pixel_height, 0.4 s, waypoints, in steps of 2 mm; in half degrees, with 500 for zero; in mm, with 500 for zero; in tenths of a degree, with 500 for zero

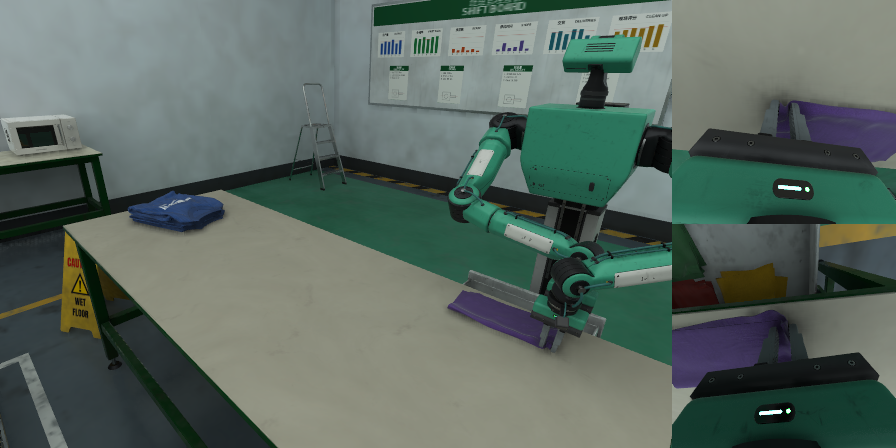R 613 644 871, -10 99 -2, 75 6 -65, 17. L 544 645 793, 1 99 11, -76 -6 65, 17. Base. Camera 1459, 0 37 93, 100 0 0

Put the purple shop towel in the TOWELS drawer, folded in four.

R555324406503500505491 L545343406504500504490 B500500500
